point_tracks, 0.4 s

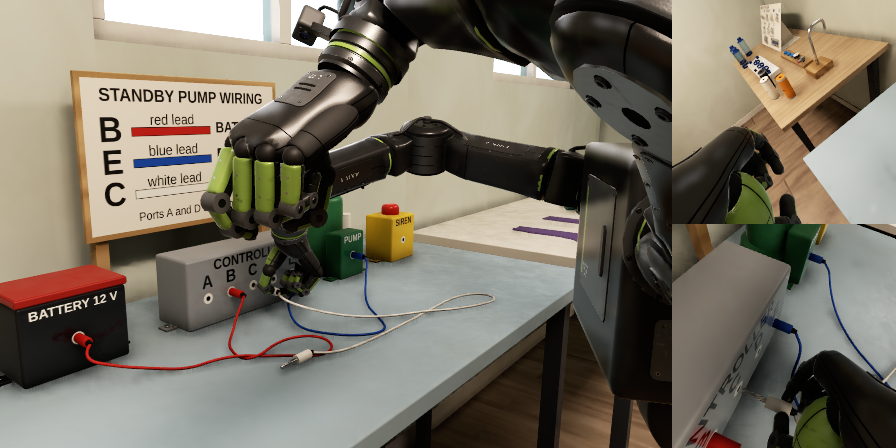R -108 129 983, -45 88 17, 61 16 77, 3, tips 18 33 106, 18 58 108, 6 44 66, -10 42 60, -21 41 53. L -52 14 447, -9 95 29, 77 -12 63, 12, tips 17 -27 106, 18 -66 108, 7 -43 74, -10 -40 66, -21 -39 59. Base. Camera 352, 0 -98 -19
0: (303.0, 236.6, 0.962)
1: (268.4, 296.2, 0.974)
2: (277.5, 297.0, 0.991)
3: (0.018, 0.033, 0.106)
4: (0.018, 0.058, 0.108)
5: (0.006, 0.044, 0.066)
6: (-0.010, 0.042, 0.060)
7: (-0.021, 0.041, 0.053)
10: (279.3, 86.0, 0.412)
11: (286.5, 237.6, 0.458)
12: (252.5, 243.3, 0.437)
13: (0.017, -0.027, 0.106)
14: (0.018, -0.066, 0.108)
15: (0.007, -0.043, 0.074)
16: (-0.010, -0.040, 0.066)
17: (-0.021, -0.039, 0.059)
base: (0.000, 0.000, 0.000)

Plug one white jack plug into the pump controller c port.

0: (298.9, 235.3, 0.968)
1: (265.0, 294.6, 0.981)
2: (273.0, 295.4, 0.997)
3: (0.018, 0.034, 0.105)
4: (0.019, 0.055, 0.107)
10: (279.4, 86.0, 0.412)
11: (286.7, 237.5, 0.458)
12: (252.6, 243.2, 0.437)
14: (0.017, -0.066, 0.107)
15: (0.007, -0.044, 0.073)
17: (-0.021, -0.040, 0.059)
